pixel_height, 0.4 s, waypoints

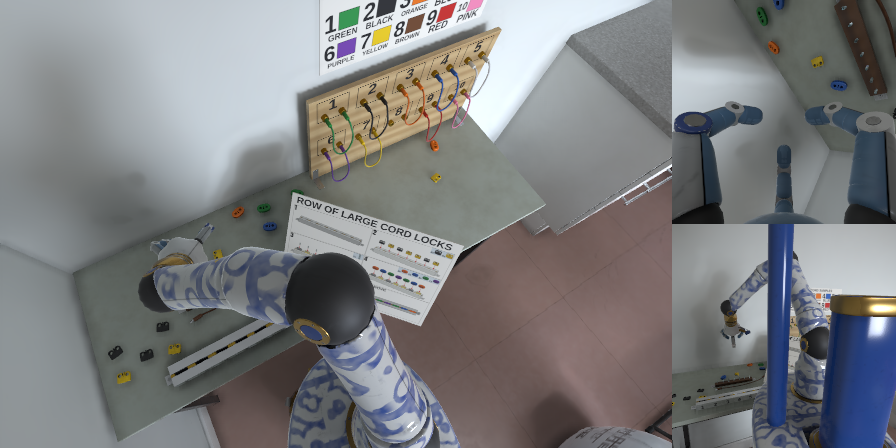R -294 767 285, -17 79 59, -65 36 -67, 53, tips 0 -34 136, 29 17 135, -30 18 136. Base. Camera 1016, 4 91 41, 100 -4 0

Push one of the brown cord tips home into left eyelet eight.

R188260144450559516501t500499500i500500500m500500500 B500500500
